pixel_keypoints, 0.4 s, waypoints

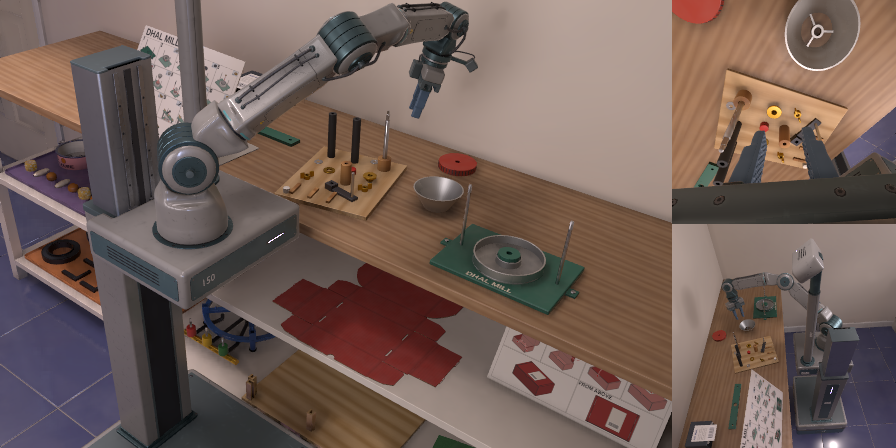R 193 -278 1766, -29 80 52, 1 55 -84, 36. Base. Camera 929, 4 -84 -53

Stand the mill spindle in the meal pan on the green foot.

R566231549550295540559305546 B500500500
